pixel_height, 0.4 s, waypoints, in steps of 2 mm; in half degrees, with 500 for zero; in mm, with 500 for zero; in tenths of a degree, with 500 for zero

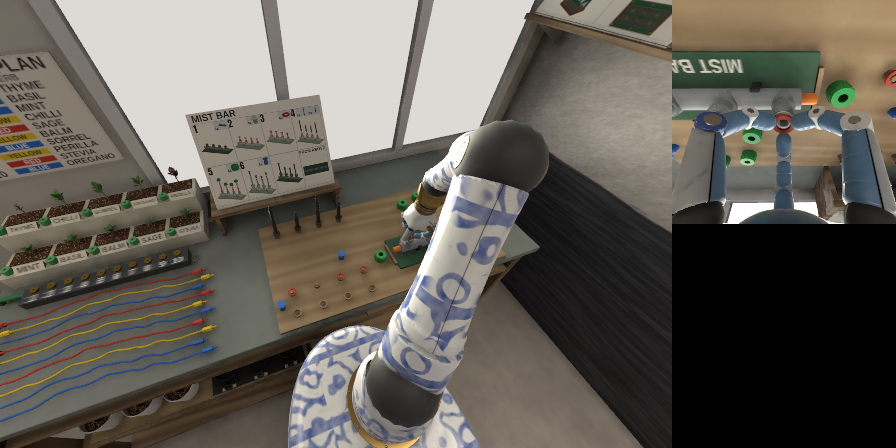R 236 663 530, -5 99 12, -98 -7 18, 19, tips 0 -19 132, 16 9 132, -14 8 132. Base. Camera 1515, 0 75 66, 100 0 0

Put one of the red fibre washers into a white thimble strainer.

R408236424500500500485t500501499i498499498m502499498 B500500500
